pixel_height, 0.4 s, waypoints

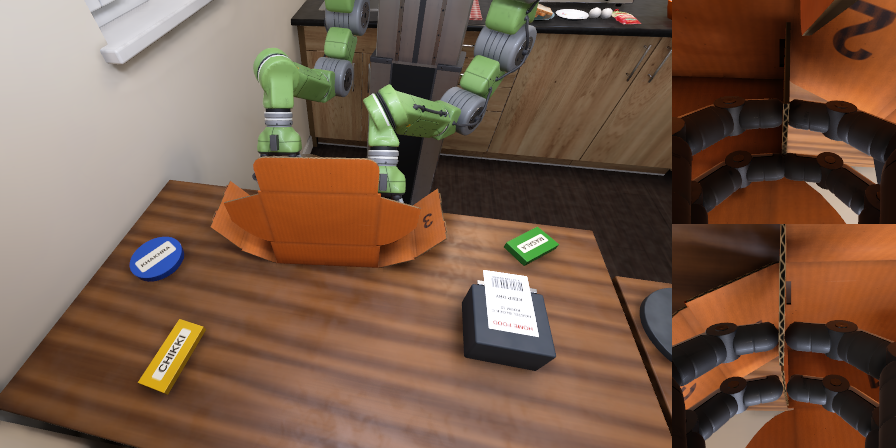R -144 515 532, -4 87 -49, 100 0 -8, 3, tips 19 -10 131, 18 9 131, -18 9 131, -18 -9 130. L 68 533 410, -6 79 -61, 100 1 -8, 0, tips 18 7 130, 18 -7 129, -18 -5 128, -18 6 128. Base. Camera 597, -3 76 65, 100 4 0

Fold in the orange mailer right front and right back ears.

R280201078507500499498t500507495i500488493m500488493r500511493 L378241052502501499500t500488491i501519487m500517489r500481488 B500500500
